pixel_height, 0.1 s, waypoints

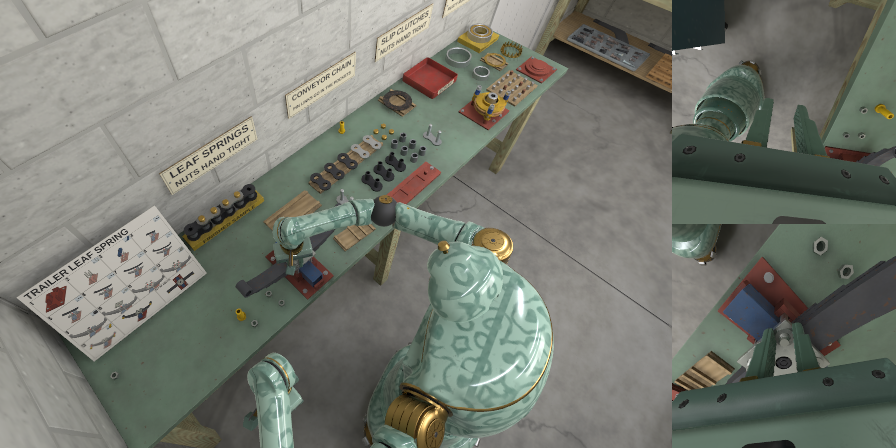R -127 1153 564, 0 100 0, -97 0 -24, 21. L -124 1023 154, 0 100 0, -68 0 73, 27. Base. Camera 1268, 0 85 53, 100 0 0

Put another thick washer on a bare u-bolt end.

R295263115500500500510 L283394245500501500500 B500500500
